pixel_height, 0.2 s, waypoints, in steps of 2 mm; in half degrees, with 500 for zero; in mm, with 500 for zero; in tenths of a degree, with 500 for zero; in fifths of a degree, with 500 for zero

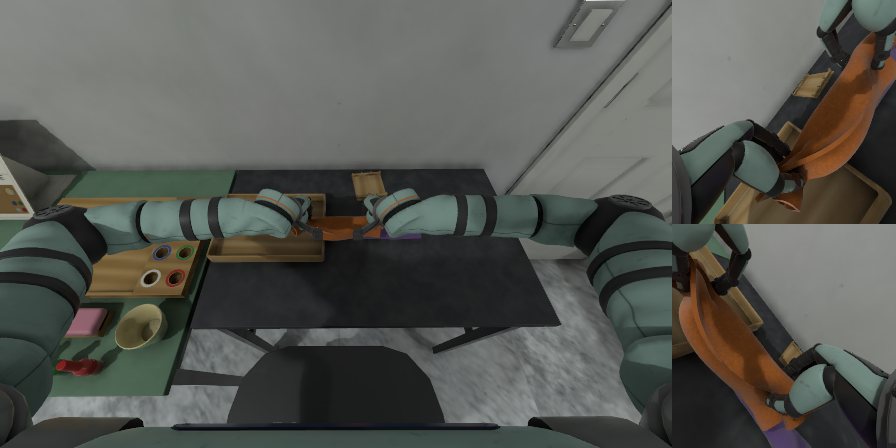R 85 511 355, -1 100 5, -18 -5 98, 11, tips 13 26 105, 17 50 106, 4 49 105. L -79 511 354, 1 100 5, -17 5 -98, 17, tips 13 -21 105, 18 -51 106, 3 -51 106. Base. Head 0 50. Camera 1385, 0 83 56, 100 0 0

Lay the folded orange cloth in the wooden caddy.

R368221437500500500497t499502499i500499500m500499500 L304221437500500500485t499495499i500503499m500502499 B500509500
